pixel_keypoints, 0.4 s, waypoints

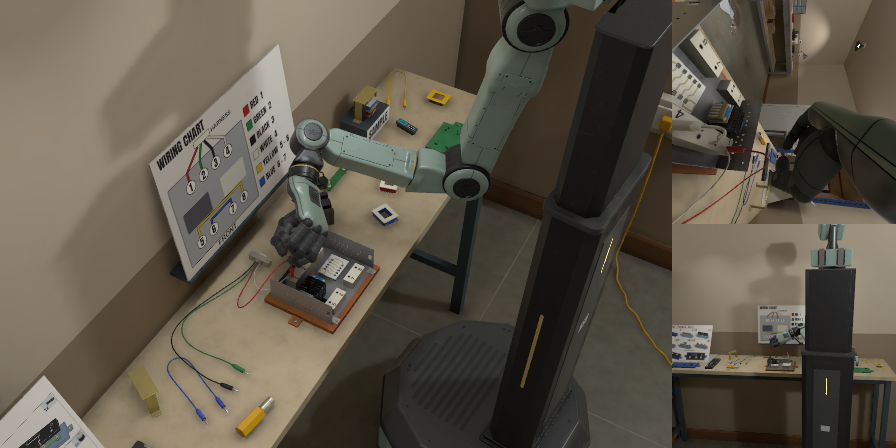R -108 72 1768, -58 81 3, 59 45 -68, 4, tips 23 40 129, 24 73 131, 8 52 90, -13 49 80. Base. Camera 1472, 0 -69 -73

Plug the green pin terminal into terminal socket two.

R460509459432580477433587477t500500500i499500500m500500500r500500500 B500500500
